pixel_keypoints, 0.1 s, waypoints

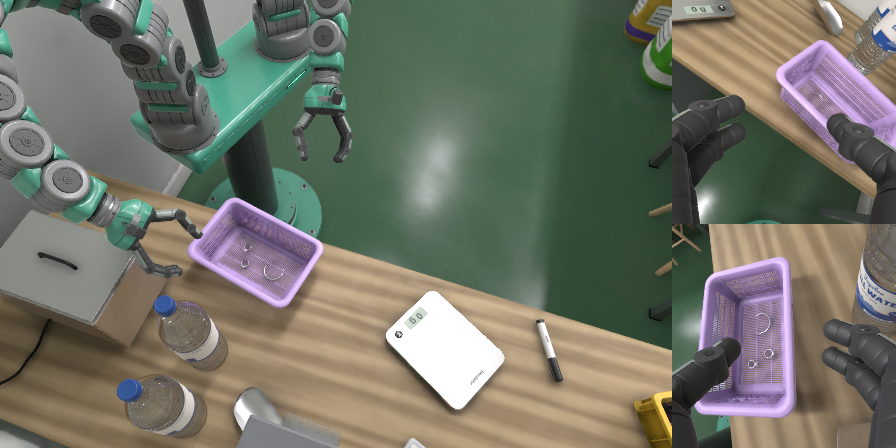R -297 54 883, 66 48 58, -47 86 -18, 61, tips 0 -42 146, 12 37 146, -12 37 146. L -30 -152 1002, -5 99 14, -94 0 -34, 61, tips 0 41 146, 12 -37 147, -12 -37 147. Camera 1816, 1 -49 -87

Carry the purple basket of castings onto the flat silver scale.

R310504541375518539352574537t500498500i500505500m500505500 L445338500434423497469416515t500502500i500495500m500495500
